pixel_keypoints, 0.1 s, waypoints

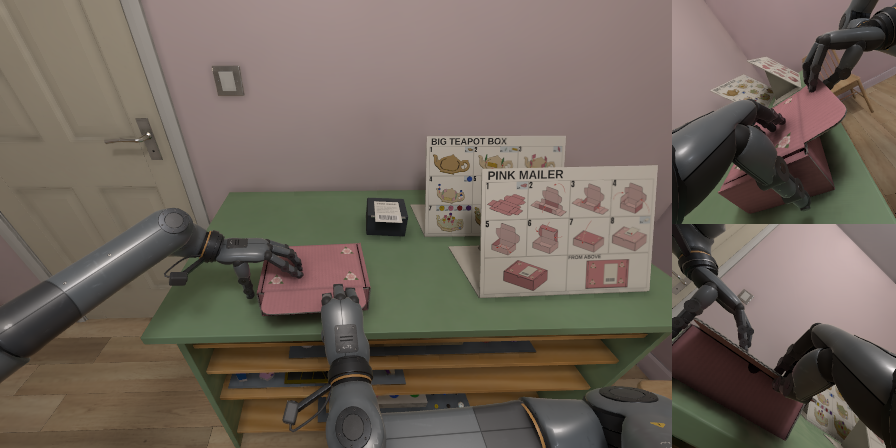R -7 153 538, -7 -6 100, -4 -100 -7, 1, tips 17 34 123, 24 51 124, 6 52 124, -13 50 121. L -137 127 611, 39 75 54, -89 45 2, 96, tips 16 13 122, 29 -106 124, 6 -107 125, -18 -107 121. Base. Camera 1320, 0 -82 -57

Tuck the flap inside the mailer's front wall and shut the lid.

R499656502496621501495611502t501513496i499494497m500498499r500498499 L408533506414606506461571507t500500500i500500500m500500500r500500500 B500500500
